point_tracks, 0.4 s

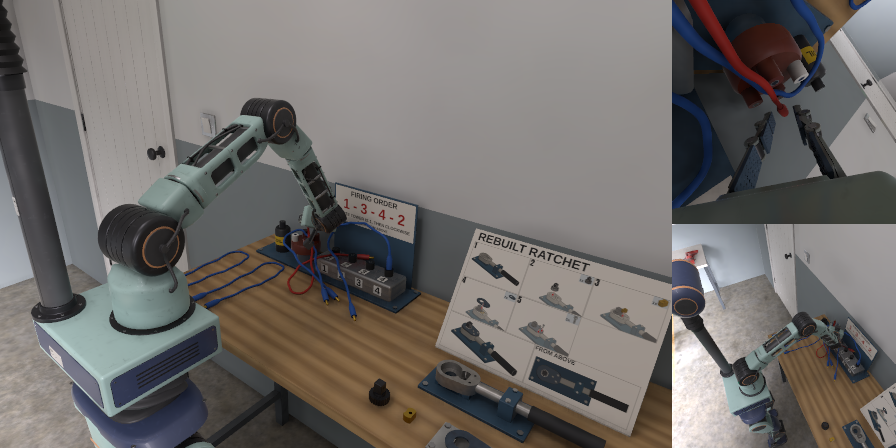R -84 -11 1557, -25 2 97, -95 -20 -24, 35. Base. Camera 737, 1 -92 -40
0: (316.6, 218.3, 1.441)
1: (316.9, 221.3, 1.564)
2: (300.4, 217.8, 1.551)
base: (0.000, 0.000, 0.000)

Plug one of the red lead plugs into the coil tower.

0: (316.2, 219.2, 1.443)
1: (311.5, 221.1, 1.561)
2: (305.5, 219.8, 1.557)
